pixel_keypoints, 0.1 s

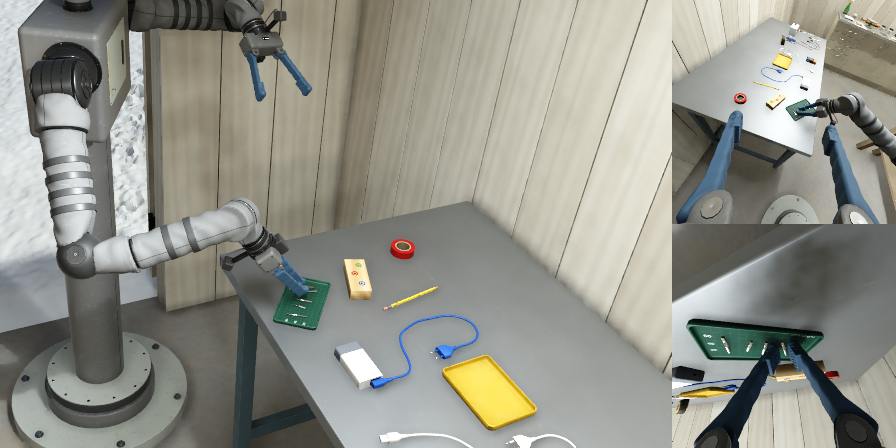R -85 145 1849, 50 62 60, -24 -57 79, 13. L -126 -321 1933, 41 88 -23, -76 19 -62, 124. Camera 1189, 11 -82 -56

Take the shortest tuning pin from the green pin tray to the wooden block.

R437538495467597490460575501 L428241500
